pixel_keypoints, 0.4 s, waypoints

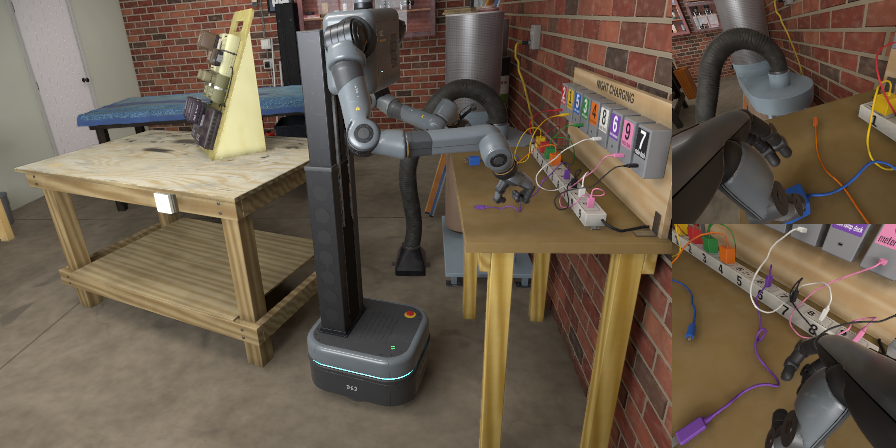R 515 -65 1421, -3 75 67, 99 -8 14, 20, tips 17 21 108, 26 71 109, 6 44 74, -13 40 66. L 543 -321 1896, 56 77 30, -18 47 -86, 45, tips 17 -16 124, 26 -77 125, 6 -77 125, -13 -40 67. Base. Camera 1438, -8 -92 -39

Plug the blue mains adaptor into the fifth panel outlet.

R684393485667445486679444486t500500500i500500500m500500500r500500500 L622337499636380500635372499t500500500i500500500m500500500r500500500 B500500500
